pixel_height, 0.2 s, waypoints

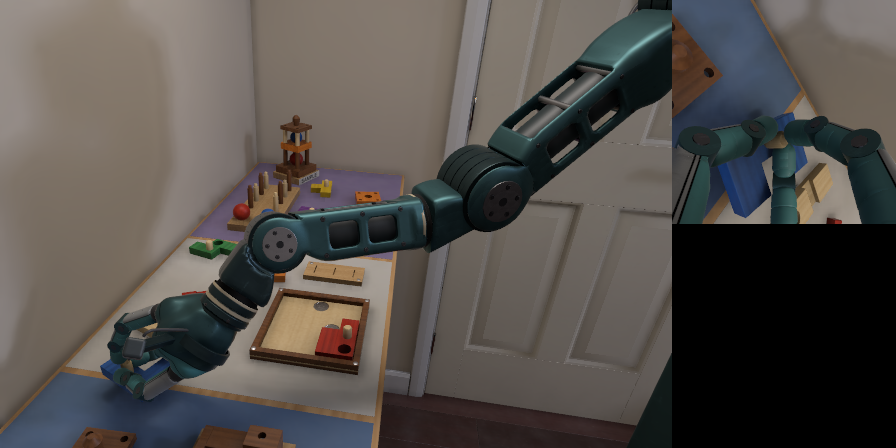R -240 415 425, -82 56 14, -12 -41 90, 9, tips 0 -14 153, 8 5 150, -13 7 153. Base. Camera 477, 2 45 89, 100 -4 0

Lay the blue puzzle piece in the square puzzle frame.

R125350077500500500491t500506497i497498498m508496496 B500500500
